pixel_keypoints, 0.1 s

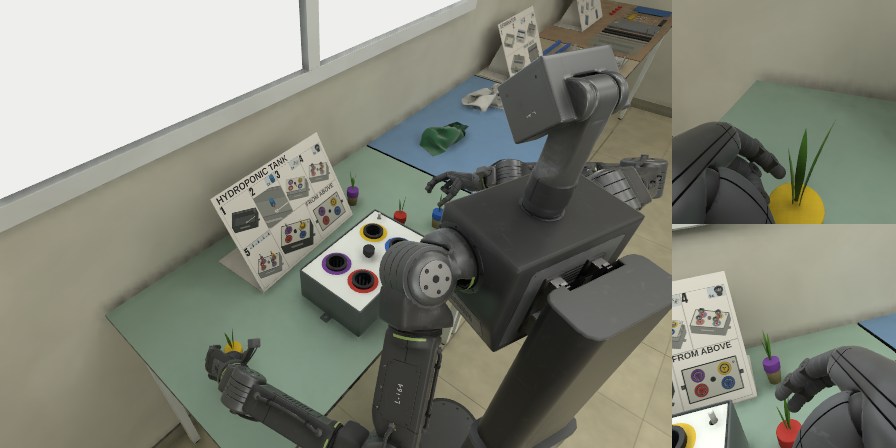R 279 -80 1184, -73 63 27, -31 -65 70, 54, tips 12 6 105, 20 72 105, 5 72 105, -8 34 56, -18 33 50. L -243 296 987, 14 5 99, 98 14 -15, 41, tips 13 -3 105, 13 -76 105, 5 -37 63, -8 -34 56, -18 -33 50. Base. Camera 947, 0 -73 -68

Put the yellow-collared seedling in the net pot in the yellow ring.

R632414500t500500500i500500500m500500500l500500500 L374708500407690500385683499t500496500i500505500m500500500r500500500l500500500 B500500500
